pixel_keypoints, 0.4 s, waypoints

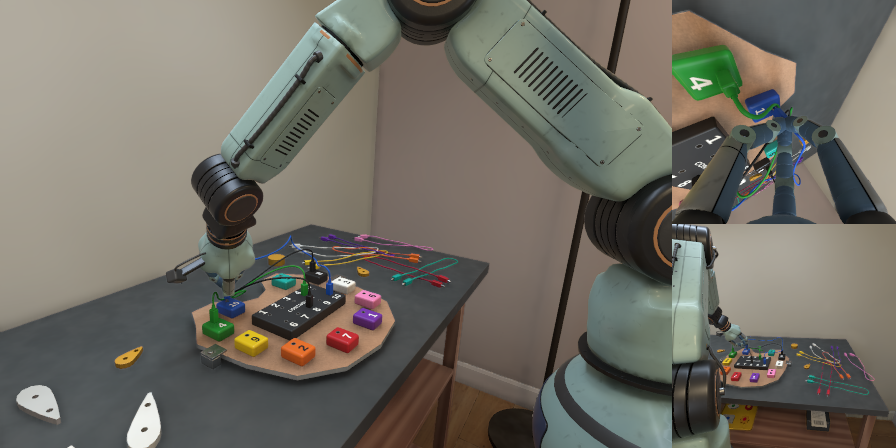R -201 109 716, -22 62 76, -25 -78 57, 0, tips 0 -4 147, 5 4 148, -6 4 148. Base. Camera 1143, 3 -96 -27

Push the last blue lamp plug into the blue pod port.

R391551503393632481389578524t500532474i460475456m540476457
